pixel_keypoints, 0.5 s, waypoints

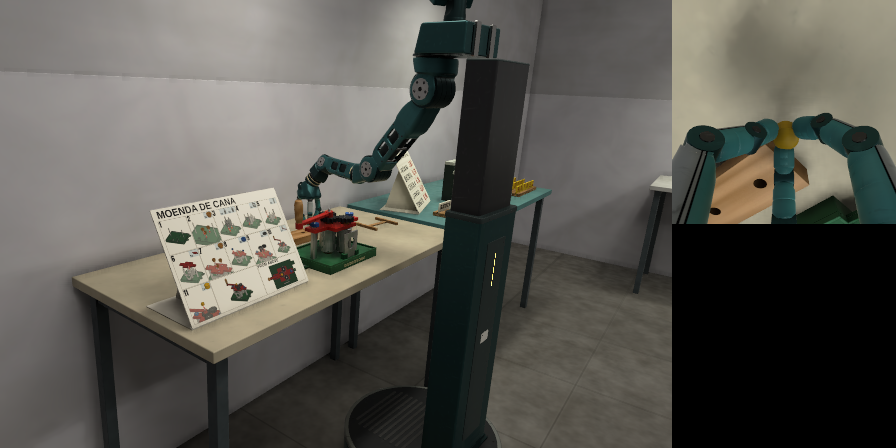R -111 -13 1988, -5 96 27, 94 14 -32, 14, tips 0 -14 151, 15 9 151, -13 8 151. Base. Camera 576, 4 -96 -27

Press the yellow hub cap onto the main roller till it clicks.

R482418401474467401486468404t500526483i465479470m533481473 B500500500
